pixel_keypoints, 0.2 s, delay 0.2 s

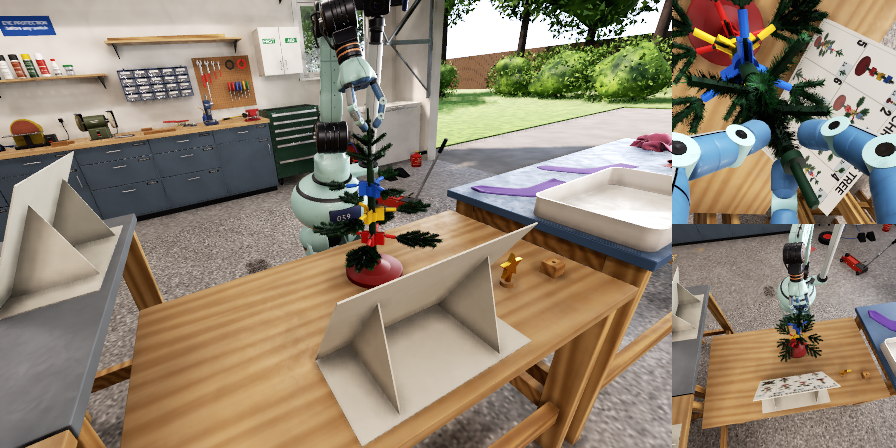R 77 -242 740, 28 95 16, 37 5 -93, 21, tips 0 -19 146, 16 9 146, -16 9 146. Base. Camera 537, -8 -90 -43

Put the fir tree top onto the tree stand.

R516240467524324485536310451t500489500i510505500m489505500 B500500500
